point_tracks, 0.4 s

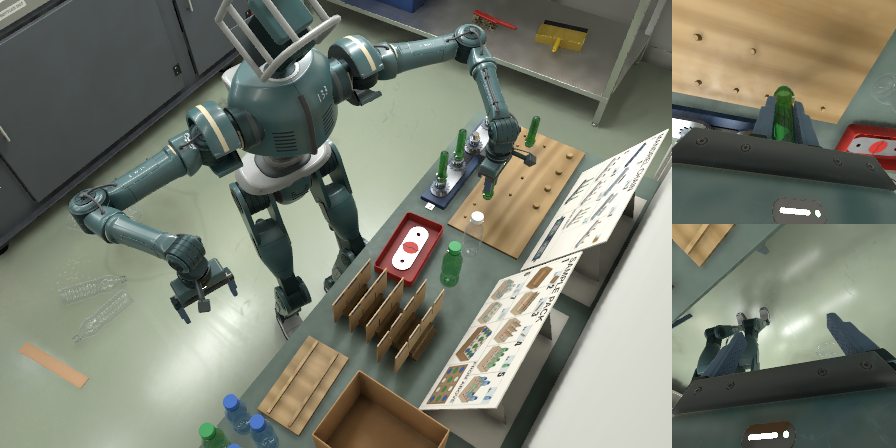R -288 183 1323, 6 60 80, -83 48 -29, 110. L 436 -111 1629, 6 59 80, -59 67 -45, 24. Base. Camera 1350, -6 -60 -80
0: (195.9, 275.7, 1.227)
1: (234.1, 288.5, 1.342)
2: (183.5, 318.0, 1.304)
10: (496.7, 154.3, 1.533)
11: (485.9, 188.6, 1.619)
12: (493.1, 178.7, 1.639)
base: (0.000, 0.000, 0.000)

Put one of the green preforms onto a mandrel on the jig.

0: (195.8, 275.6, 1.227)
1: (234.1, 288.5, 1.342)
2: (183.4, 317.9, 1.304)
10: (498.2, 120.4, 1.494)
11: (487.3, 156.7, 1.582)
12: (493.9, 148.1, 1.600)
